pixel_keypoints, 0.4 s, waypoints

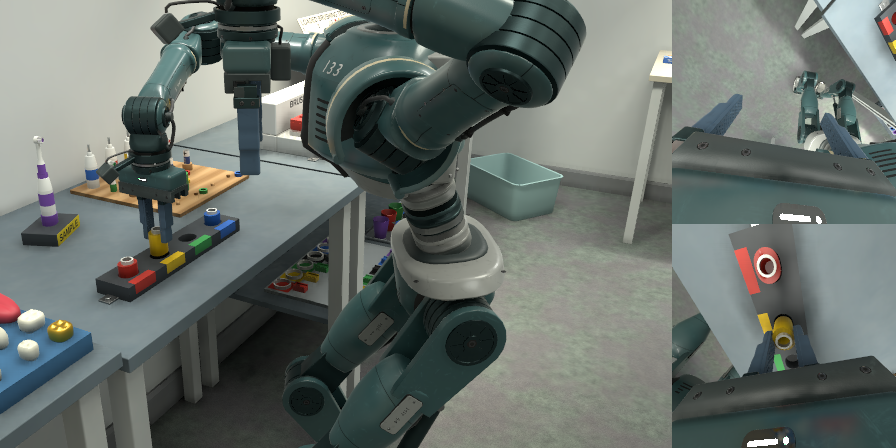R -310 16 1230, -1 92 40, -90 -18 40, 27. L -95 -88 800, -1 92 40, -8 -40 91, 110. Base. Camera 1381, 1 -92 -40

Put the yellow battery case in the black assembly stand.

R317432507333531507314524505 B500500500
